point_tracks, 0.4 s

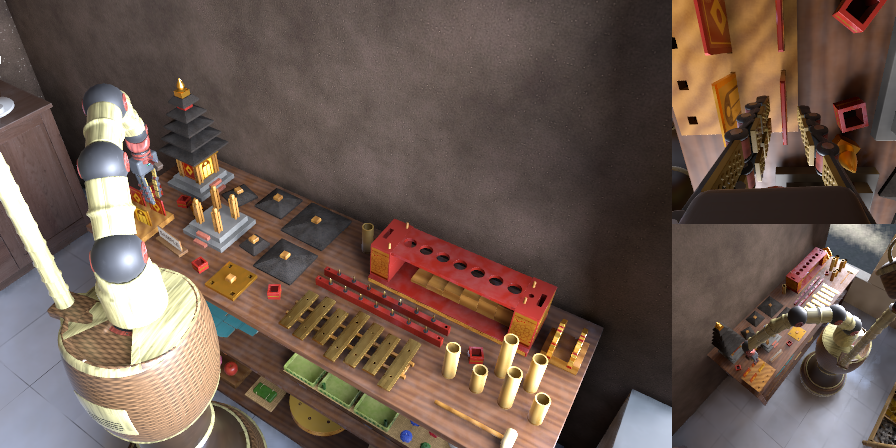R -675 -107 2101, 1 75 66, 54 -57 63, 30. Base. Camera 1422, -2 -74 -67
0: (144.8, 167.8, 2.021)
1: (147.5, 197.8, 2.085)
2: (157.5, 190.6, 2.116)
base: (0.000, 0.000, 0.000)

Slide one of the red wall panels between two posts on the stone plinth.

0: (145.9, 171.7, 2.032)
1: (149.3, 200.8, 2.099)
2: (157.6, 194.6, 2.125)
